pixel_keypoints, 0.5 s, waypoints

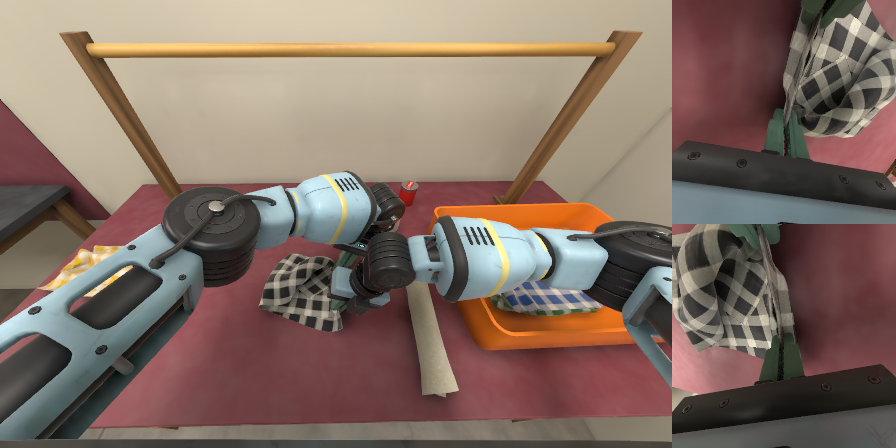R 6 183 506, -39 60 70, 92 30 26, 3. L 16 107 585, -38 70 61, -92 -30 -24, 4. Base. Head 0 45. Camera 1313, 0 -71 -70

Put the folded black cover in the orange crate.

R528587504493617497511623508 L527514503498557498514563507 B500500500
